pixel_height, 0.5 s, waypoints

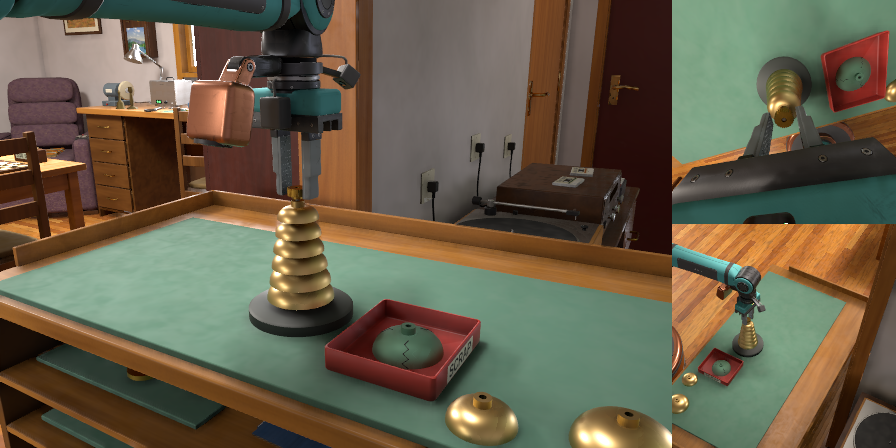R -51 157 701, 0 100 0, 79 0 -61, 33. Camera 341, 0 28 96, 100 1 0

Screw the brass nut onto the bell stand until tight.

R296186184500505500468
